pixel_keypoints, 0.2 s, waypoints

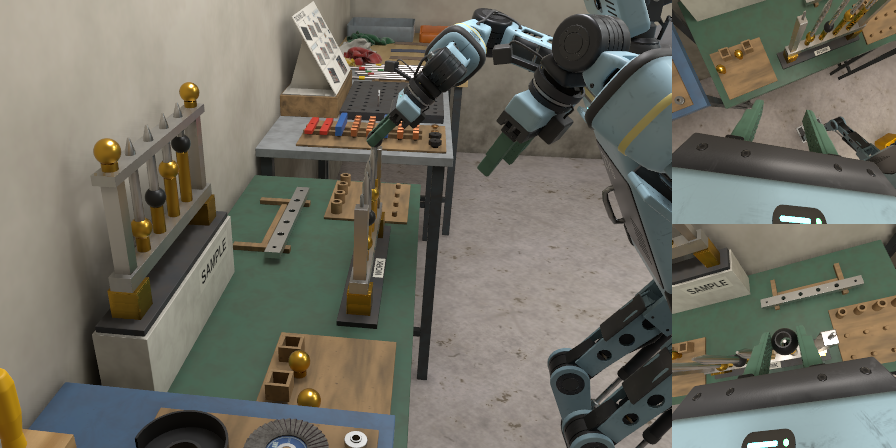R 84 -192 1408, -68 61 41, 14 -44 89, 34. L 239 -93 933, -37 63 69, 68 -32 66, 56. Base. Camera 718, 0 -90 -44

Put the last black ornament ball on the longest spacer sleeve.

R576331508537388519537384497 L710311502674394501647414501 B500500500
